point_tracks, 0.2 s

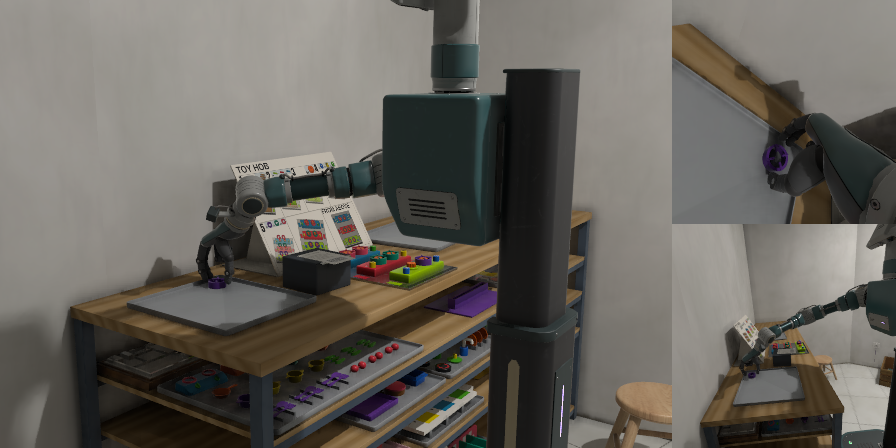R -275 121 1715, 1 98 20, -80 -11 59, 51, tips 15 14 124, 23 80 125, 6 80 126, -10 40 66, -21 39 59. Base. Camera 484, 0 -98 -20
0: (214.0, 224.3, 1.691)
1: (227.2, 277.4, 1.694)
2: (205.7, 272.7, 1.736)
3: (0.015, 0.014, 0.124)
4: (0.023, 0.080, 0.125)
5: (0.006, 0.080, 0.126)
6: (-0.010, 0.040, 0.066)
7: (-0.021, 0.039, 0.059)
base: (0.000, 0.000, 0.000)

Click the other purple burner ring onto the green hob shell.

0: (214.0, 226.6, 1.691)
1: (227.1, 279.7, 1.694)
2: (205.6, 274.9, 1.736)
5: (0.006, 0.079, 0.126)
6: (-0.010, 0.041, 0.065)
